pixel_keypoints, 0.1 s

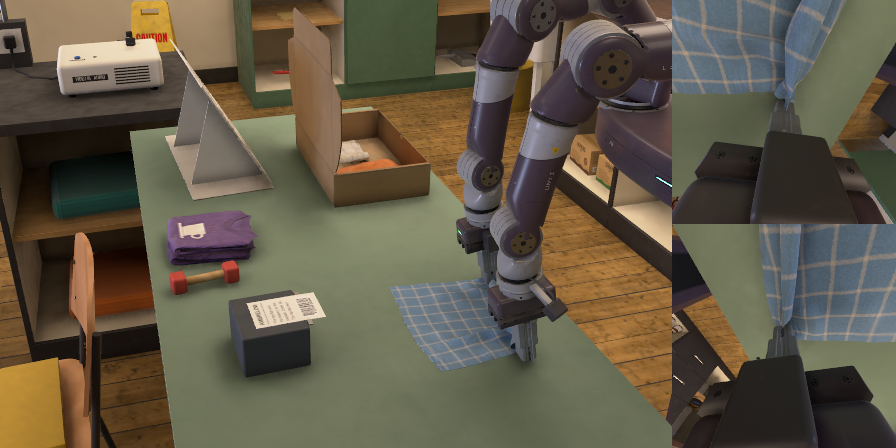R 287 94 1519, 17 85 50, -96 26 -12, 2. L 305 202 1310, 18 85 49, 96 -27 11, 2. Base. Camera 815, -1 -89 -47

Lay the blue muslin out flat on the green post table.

R650492501659572501645577500 L684596500692684500682689500 B500500500
